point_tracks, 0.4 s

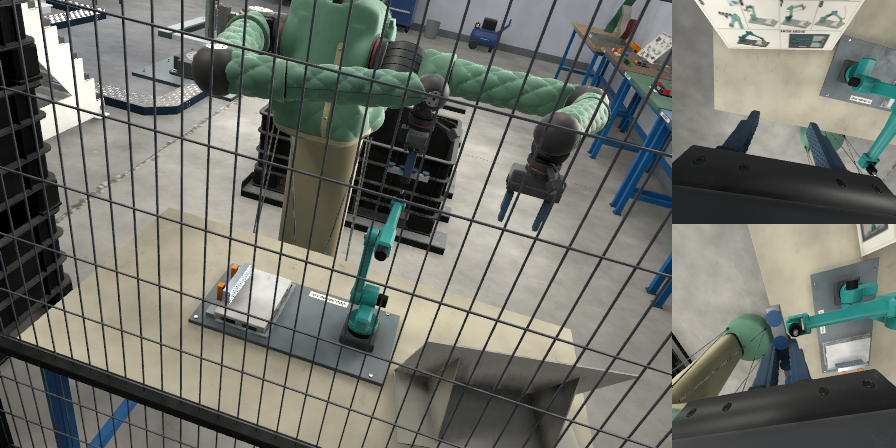R 186 -137 1295, -17 82 54, -26 49 -83, 15. L 408 -8 1120, -18 83 53, -95 -29 13, 66. Base. Camera 929, 17 -83 -54
0: (419.4, 126.6, 1.230)
1: (408.1, 167.1, 1.309)
2: (406.2, 172.5, 1.280)
10: (538.9, 171.8, 1.056)
11: (498.7, 213.7, 1.126)
12: (537.2, 224.8, 1.114)
base: (0.000, 0.000, 0.000)

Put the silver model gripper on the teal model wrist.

0: (416.4, 135.3, 1.221)
1: (404.8, 176.6, 1.295)
2: (403.7, 179.9, 1.278)
10: (538.9, 171.9, 1.056)
11: (498.7, 213.9, 1.126)
12: (537.1, 224.9, 1.114)
